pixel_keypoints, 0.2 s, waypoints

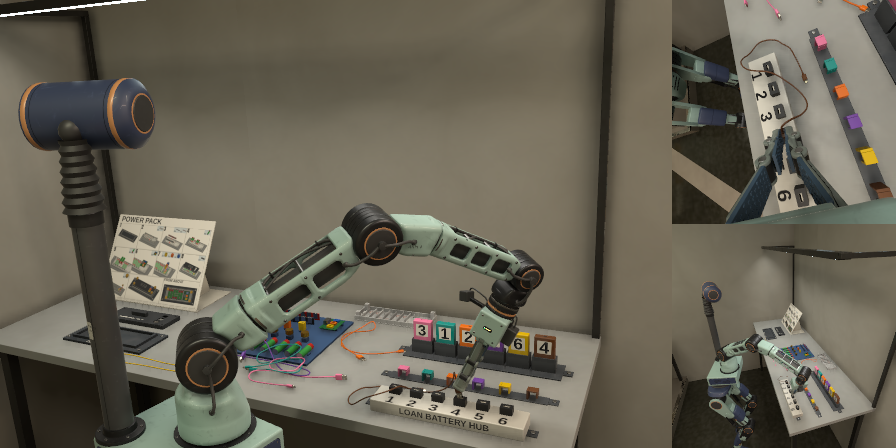R 273 338 1432, -36 87 34, 47 -15 87, 6. Base. Camera 1644, -6 -96 -26

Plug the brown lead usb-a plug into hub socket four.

R657677489625739500628733496 B500500500
